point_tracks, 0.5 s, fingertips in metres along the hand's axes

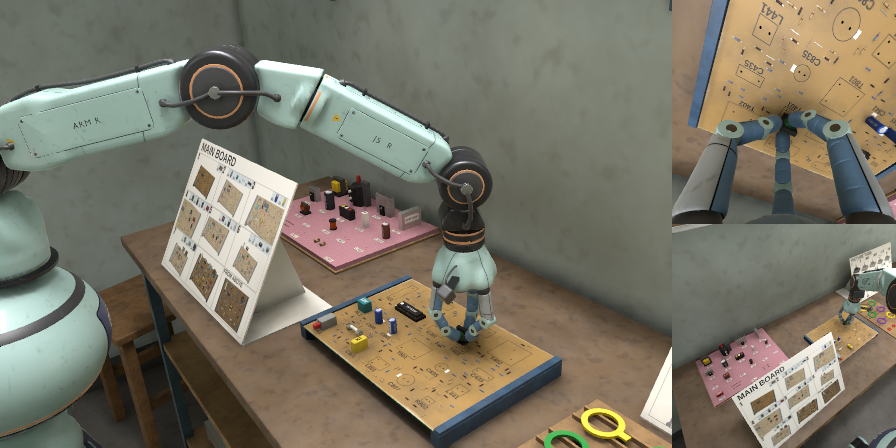R 200 164 975, 10 91 40, -55 -29 78, 12, tips 0 -11 144, 14 6 147, -15 7 146. Base. Camera 626, -9 -91 -40
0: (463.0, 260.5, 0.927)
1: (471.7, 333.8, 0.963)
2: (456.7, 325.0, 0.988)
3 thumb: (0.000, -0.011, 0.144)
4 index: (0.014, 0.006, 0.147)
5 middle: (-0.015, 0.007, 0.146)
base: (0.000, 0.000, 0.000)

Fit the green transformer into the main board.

0: (462.3, 264.9, 0.931)
1: (468.1, 336.0, 0.972)
2: (459.0, 330.5, 0.988)
3 thumb: (0.000, -0.010, 0.143)
4 index: (0.003, 0.004, 0.142)
5 middle: (-0.005, 0.005, 0.142)
